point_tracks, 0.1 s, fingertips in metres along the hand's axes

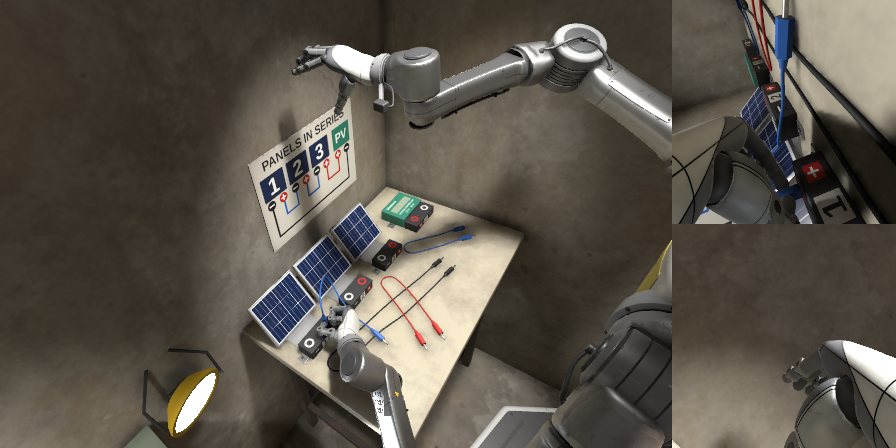R -39 -293 819, -53 24 81, -68 -69 -24, 104, tips 9 -10 133, 25 112 135, 7 113 135, -11 113 131. L -32 263 1016, -74 1 67, -53 61 -59, 0, tips 18 -40 122, 19 -62 123, 7 -48 68, -11 -47 60. Base. Camera 915, -10 -74 -66
0: (348.0, 56.5, 0.722)
1: (336.5, 111.1, 0.834)
2: (297.5, 67.1, 0.804)
3 thumb: (0.009, -0.010, 0.133)
4 index: (0.025, 0.112, 0.135)
5 middle: (0.007, 0.113, 0.135)
6 ring: (-0.011, 0.113, 0.131)
10: (357.6, 327.6, 0.935)
11: (321.0, 322.6, 1.010)
12: (325.1, 317.0, 1.022)
13 thumb: (0.018, -0.040, 0.122)
14 index: (0.019, -0.062, 0.123)
15 middle: (0.007, -0.048, 0.068)
16 ring: (-0.011, -0.047, 0.060)
base: (0.000, 0.000, 0.000)

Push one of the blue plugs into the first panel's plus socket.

0: (347.2, 56.8, 0.723)
1: (335.9, 111.3, 0.835)
2: (296.9, 67.4, 0.806)
10: (357.7, 327.9, 0.936)
11: (321.3, 323.4, 1.011)
12: (325.3, 317.8, 1.023)
13 thumb: (0.018, -0.044, 0.120)
14 index: (0.020, -0.057, 0.121)
